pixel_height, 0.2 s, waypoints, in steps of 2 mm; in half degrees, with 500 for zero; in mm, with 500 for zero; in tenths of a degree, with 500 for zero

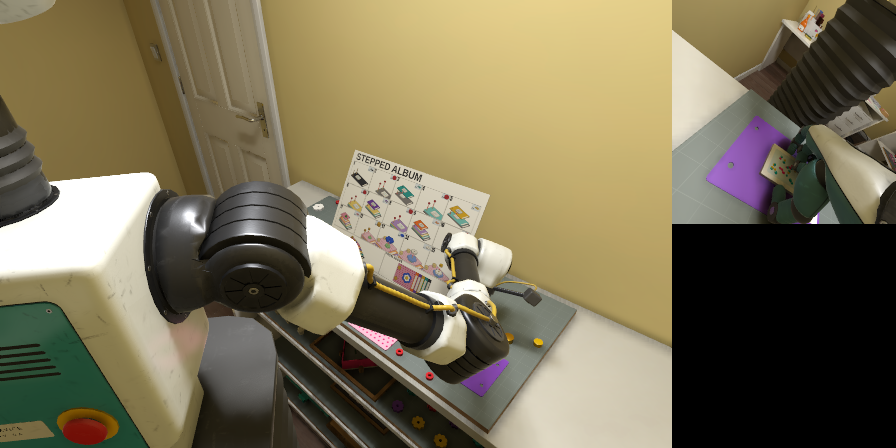R 205 744 567, 0 100 0, -72 0 -70, 29, tips 16 17 107, 16 77 108, 6 43 74, -10 40 66, -22 39 60. Base. Camera 1558, -5 56 83, 100 8 0

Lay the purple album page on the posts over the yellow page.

R459356407500500500498t500502500i500498500m500500499r500500498l501501499
